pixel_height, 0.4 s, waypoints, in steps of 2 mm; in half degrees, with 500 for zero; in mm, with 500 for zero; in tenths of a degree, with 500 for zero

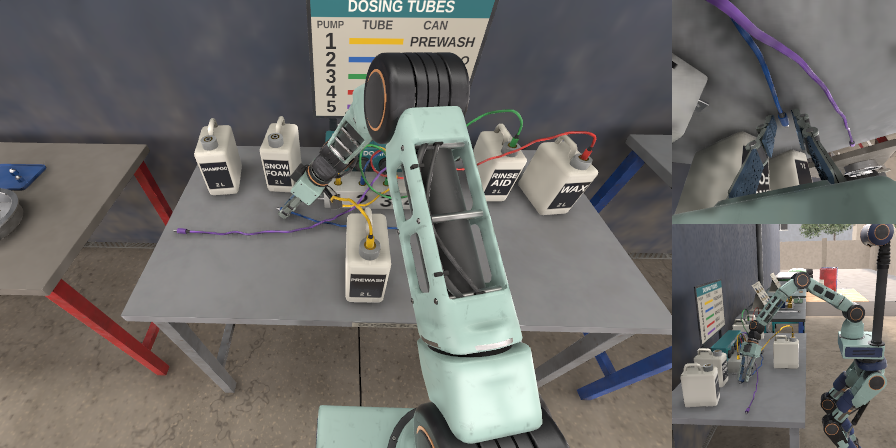R -138 645 630, -52 83 21, -36 1 -93, 30. Base. Camera 1450, 0 75 66, 100 0 0

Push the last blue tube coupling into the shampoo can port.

R287207403500500500471
